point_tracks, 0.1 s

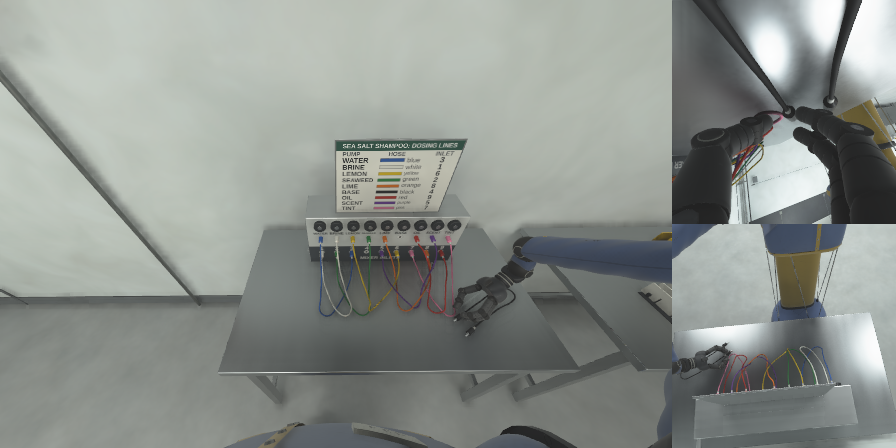R 507 343 894, -72 67 18, 21 45 -87, 28, tips 0 -26 177, 15 24 178, -15 24 178. Base. Camera 1745, -1 -73 -68
0: (487.2, 290.4, 0.873)
1: (457.8, 304.4, 0.915)
2: (466.1, 313.7, 0.874)
3: (0.000, -0.026, 0.177)
4: (0.015, 0.024, 0.178)
5: (-0.015, 0.024, 0.178)
base: (0.000, 0.000, 0.000)

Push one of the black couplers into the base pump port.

0: (487.1, 291.1, 0.872)
1: (458.7, 306.4, 0.908)
2: (466.2, 314.4, 0.872)
3: (0.000, -0.025, 0.177)
4: (0.015, 0.021, 0.178)
5: (-0.015, 0.020, 0.178)
